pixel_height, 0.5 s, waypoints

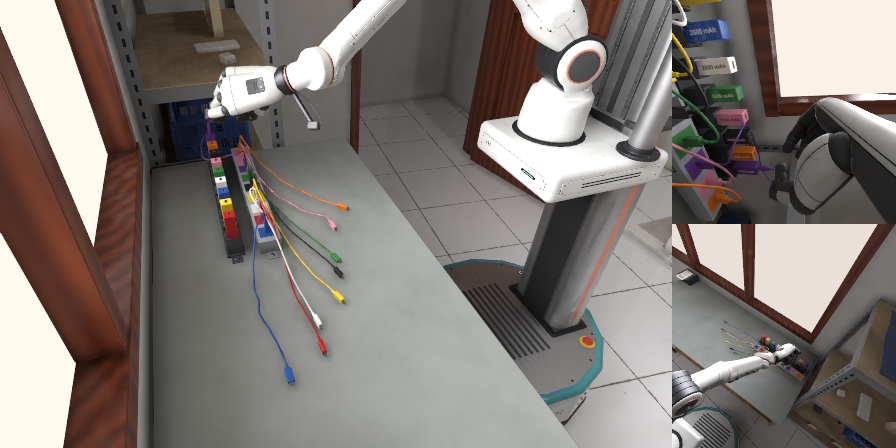R -267 477 1062, -49 63 60, -85 -19 -49, 8, tips 24 46 154, 25 88 157, 9 62 105, -14 57 93, -31 56 85. Base. Camera 651, 0 61 80, 100 0 0

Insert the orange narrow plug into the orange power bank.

R257124171472478486501t500500501i501500500m500500500r500500501l500500500 B500500500
